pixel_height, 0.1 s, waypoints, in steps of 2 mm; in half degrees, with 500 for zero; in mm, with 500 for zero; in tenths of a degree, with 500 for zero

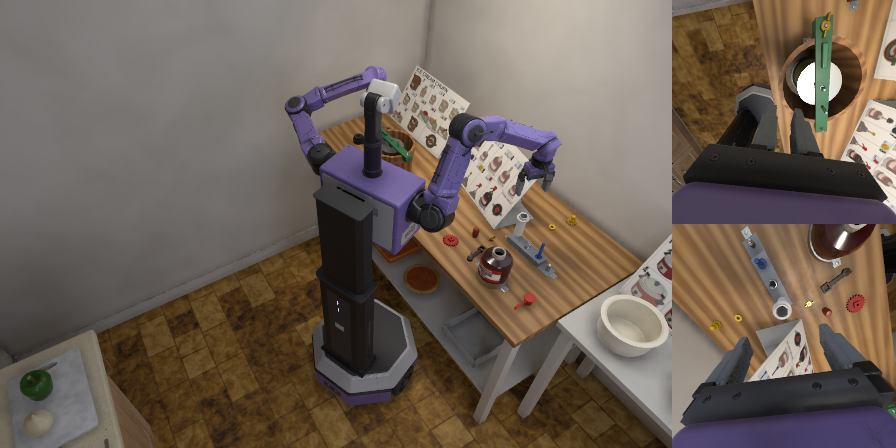R 669 1240 1320, 0 100 0, -98 0 -19, 94. L 114 1219 1759, 0 100 0, 98 0 18, 22. Base. Camera 2335, -3 73 69, 100 4 0

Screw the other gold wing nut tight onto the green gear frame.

R531189547500500500500 L374120558500499500500 B500500413
